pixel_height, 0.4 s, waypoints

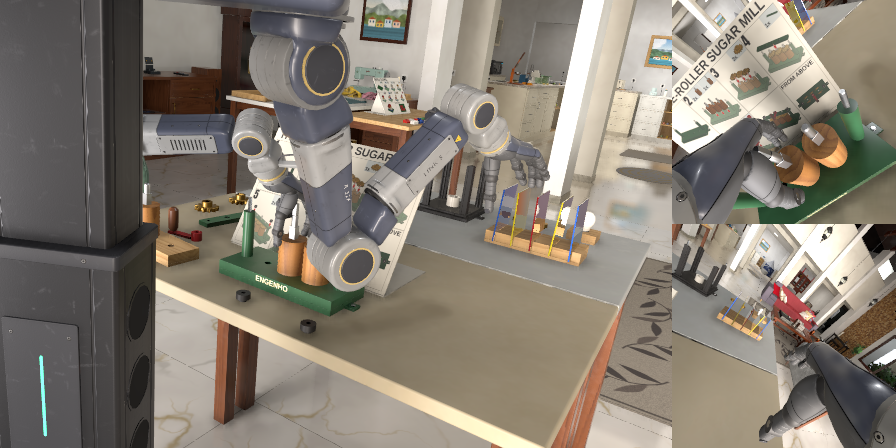R 345 236 1045, 28 94 20, 71 -34 62, 96, tips 15 -12 123, 21 106 124, 4 106 125, -13 107 122, -28 104 102. L -47 373 1091, 0 100 0, -61 0 -79, 75, tips 15 -2 124, 24 -91 126, 6 -92 125, -10 -40 66, -22 -39 60. Base. Camera 479, 3 30 95, 99 -10 0

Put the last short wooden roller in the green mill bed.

R507192244500500500500 L282209152500500500513t500506500i500493500m500493500l500500500 B500500500
